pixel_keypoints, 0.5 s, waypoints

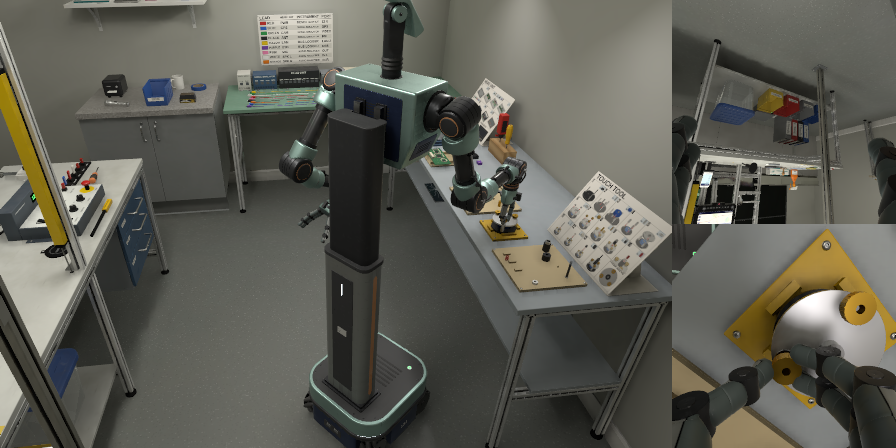R 679 -20 1941, 4 82 57, 55 -50 67, 11, tips 0 -15 145, 12 13 146, -12 13 146. L -95 30 1965, -59 80 -5, 62 42 -67, 126, tips 0 75 145, 12 -74 147, -12 -74 147. Base. Camera 1964, -1 -84 -54

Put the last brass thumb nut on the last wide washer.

R670452504663491507668491495t500514494i500488495m500488495 L493474500 B500500500
